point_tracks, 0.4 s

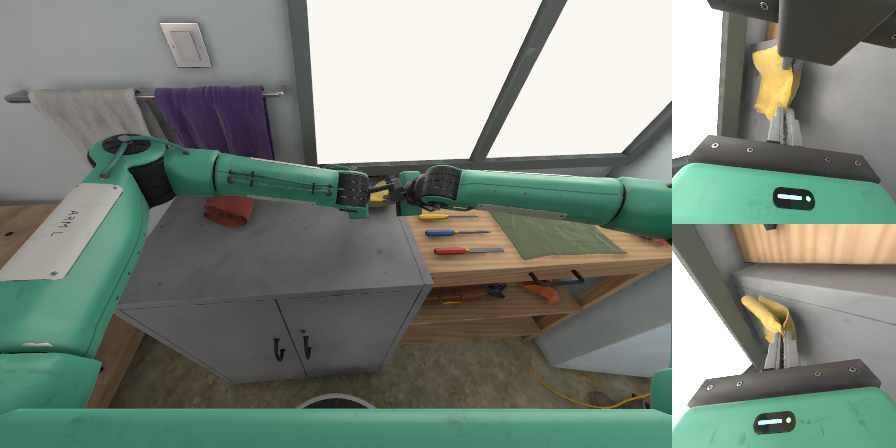R 156 -75 672, -32 2 95, 5 100 -1, 3. L 81 -70 666, 24 -1 97, 5 100 0, 3. Base. Head 0 45. Camera 1373, 0 -70 -71
0: (413.0, 192.1, 0.558)
1: (386.8, 194.3, 0.672)
2: (387.2, 201.9, 0.672)
10: (356.0, 195.2, 0.550)
11: (362.3, 203.5, 0.666)
12: (361.9, 195.7, 0.666)
base: (0.000, 0.000, 0.000)
head: (0.000, 0.784)

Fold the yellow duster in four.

0: (414.9, 207.9, 0.551)
1: (388.0, 207.2, 0.664)
2: (388.4, 215.4, 0.664)
10: (357.2, 211.3, 0.542)
11: (363.3, 217.1, 0.659)
12: (362.9, 208.9, 0.659)
